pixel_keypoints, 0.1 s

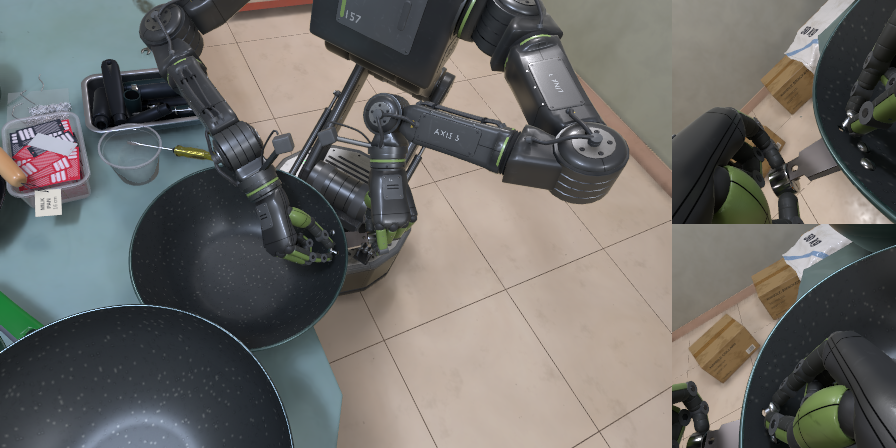R -17 44 754, 75 38 53, -18 90 -40, 0, tips 15 36 125, 16 58 126, 6 44 68, -10 41 61, -21 40 55. L 65 32 790, -13 67 73, -20 -74 64, 12, tips 17 -27 107, 17 -64 108, 6 -44 63, -10 -43 56, -22 -42 51. Camera 750, 16 -53 -83

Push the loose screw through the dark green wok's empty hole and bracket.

R433490503491528502489544502t501505499i501495499m500500501r500499501l500500500 L549449504534518495537531504t499498499i501506497m500500500r500500500l500500500
